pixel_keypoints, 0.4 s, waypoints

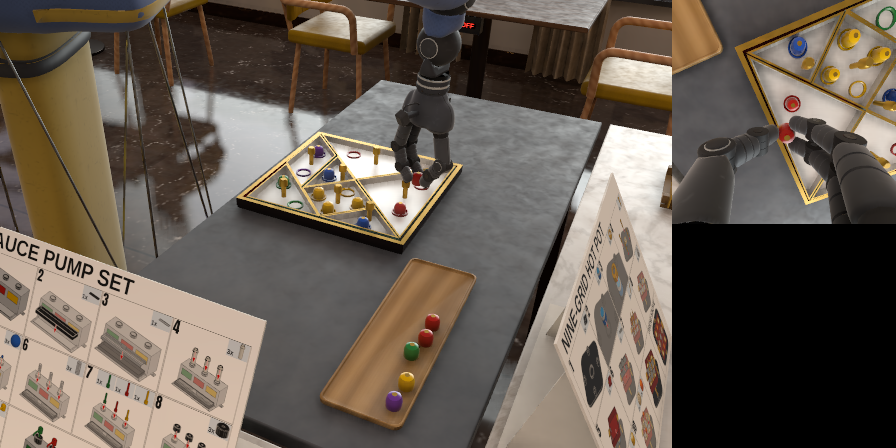R 164 -98 1355, -6 82 56, -63 -47 62, 12, tips 0 -18 177, 15 16 178, -15 17 178. Base. Camera 737, 2 -85 -53

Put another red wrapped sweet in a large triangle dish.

R596321565592402565584397559t500508497i500494497m500494498
